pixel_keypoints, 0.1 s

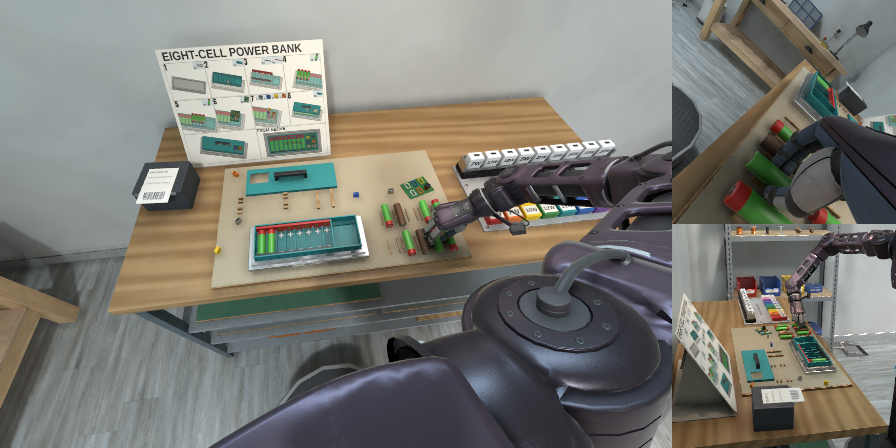R 244 35 677, -13 56 82, -98 5 -18, 17, tips 12 25 104, 20 55 105, 5 55 105, -8 34 56, -17 33 50. Base. Camera 613, 0 -55 -84

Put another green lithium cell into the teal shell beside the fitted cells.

R624476501606520500594521502t500498501i500495500m500496500r500500499l500501499 B500500500
